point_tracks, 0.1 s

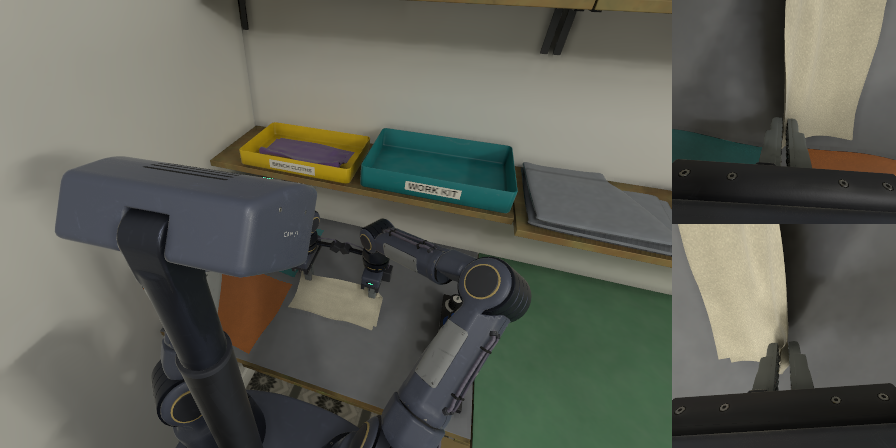R 105 191 990, 2 73 68, 33 -65 69, 10. L -79 151 1038, 3 73 68, -32 65 -68, 5. Base. Camera 819, 1 -78 -62
0: (374.5, 262.8, 0.908)
1: (370.7, 294.6, 0.980)
2: (373.4, 286.3, 1.000)
10: (305.0, 246.1, 0.956)
11: (306.8, 276.8, 1.030)
12: (309.9, 270.6, 1.046)
base: (0.000, 0.000, 0.000)

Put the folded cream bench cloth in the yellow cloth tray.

0: (373.5, 262.1, 0.881)
1: (370.7, 291.3, 0.962)
2: (373.0, 283.9, 0.978)
10: (302.1, 244.7, 0.930)
11: (305.8, 273.0, 1.013)
12: (308.3, 267.5, 1.026)
